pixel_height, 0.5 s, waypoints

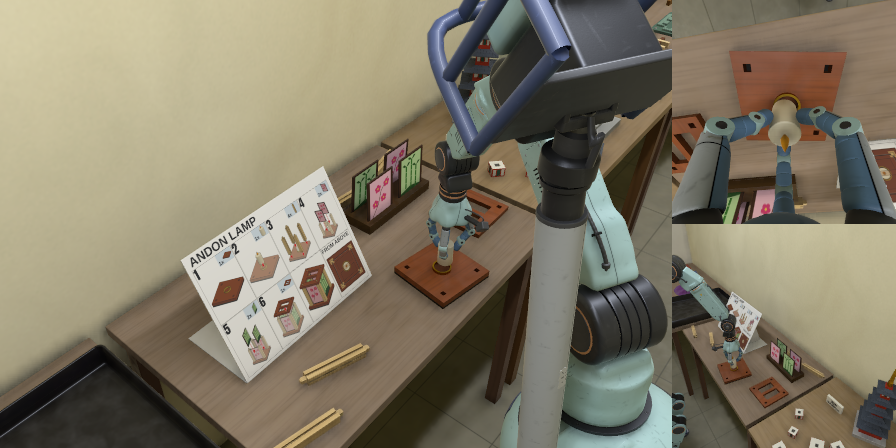R 238 1014 1145, 0 100 0, -98 0 -18, 32, tips 0 -23 146, 21 12 146, -22 12 147. Base. Camera 1104, -1 63 77, 100 2 0

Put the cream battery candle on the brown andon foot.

R443249079500500500485t500504499i496497499m505496498
